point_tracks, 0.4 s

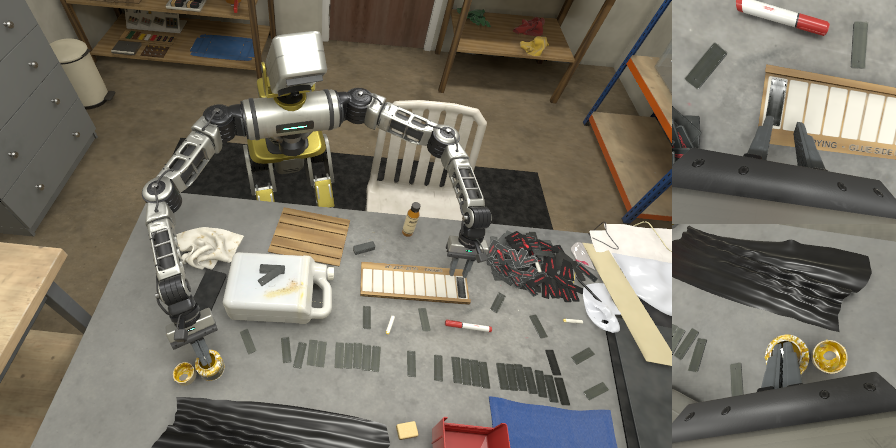R -334 345 1047, 24 90 35, -88 36 -31, 1. L 382 150 1274, -8 81 59, -99 -13 4, 30. Base. Camera 1848, 4 -59 -81
0: (187.3, 319.3, 1.005)
1: (208.7, 355.9, 1.050)
2: (200.5, 359.7, 1.044)
10: (468.0, 241.2, 1.204)
11: (449.5, 270.2, 1.275)
12: (465.5, 272.3, 1.273)
base: (0.000, 0.000, 0.000)

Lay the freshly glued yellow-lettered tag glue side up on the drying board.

0: (187.1, 319.0, 1.003)
1: (208.3, 355.7, 1.049)
2: (200.6, 359.4, 1.042)
10: (437.9, 228.7, 1.218)
11: (416.7, 253.8, 1.297)
12: (430.9, 261.4, 1.283)
